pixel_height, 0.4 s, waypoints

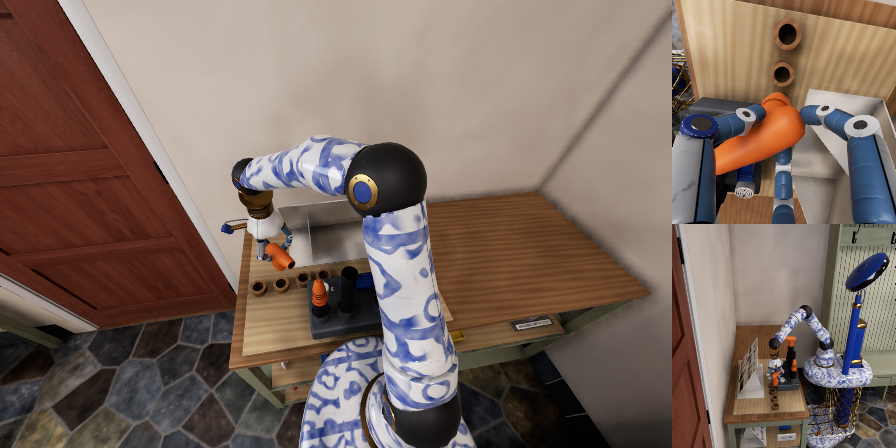R -177 559 430, 0 100 1, 22 -1 98, 38, tips 0 -28 146, 23 13 145, -24 13 145. Base. Camera 779, 0 73 69, 100 0 0

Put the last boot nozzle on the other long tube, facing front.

R276241272499450500485t500508497i492494497m509493496
